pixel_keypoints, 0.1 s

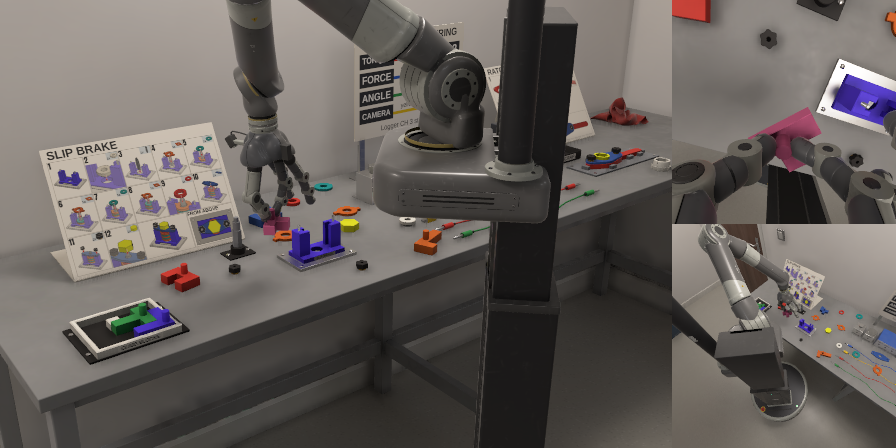R -137 -33 1700, 5 91 42, 60 -36 71, 10, tips 0 -19 176, 30 95 176, 0 15 178, -30 95 176. Base. Camera 1582, -1 -93 -38

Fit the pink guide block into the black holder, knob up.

R405402487407485489414481484t500505498i500500500m500490496r500500500 B500500500
